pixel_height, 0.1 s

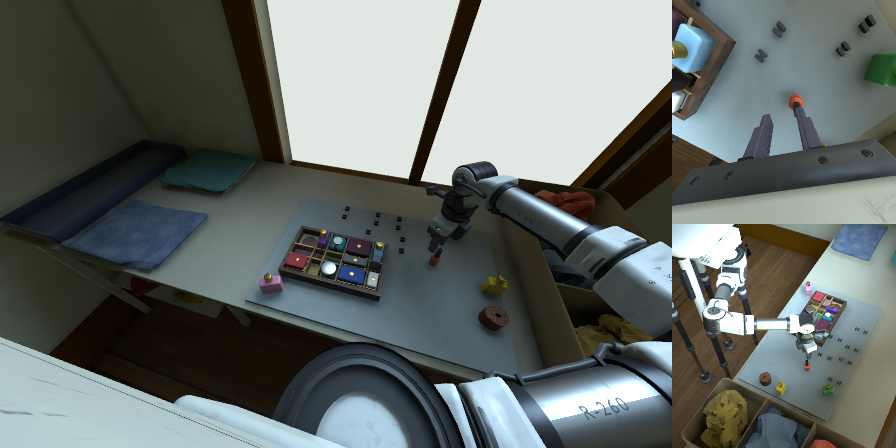R 285 505 385, -1 100 -1, 79 1 61, 33. Base. Camera 621, 0 74 68, 100 0 0

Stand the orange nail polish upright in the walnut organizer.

R442244112501501499500
